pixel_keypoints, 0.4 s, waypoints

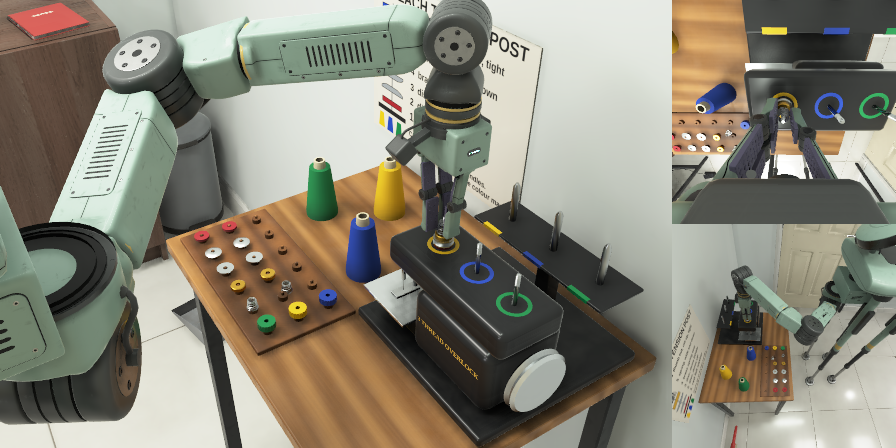R 139 -6 895, 3 80 60, 50 50 -70, 15. Base. Camera 715, -3 -80 -59

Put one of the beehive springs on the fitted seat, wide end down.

R612371502594478510621510493 B500500500
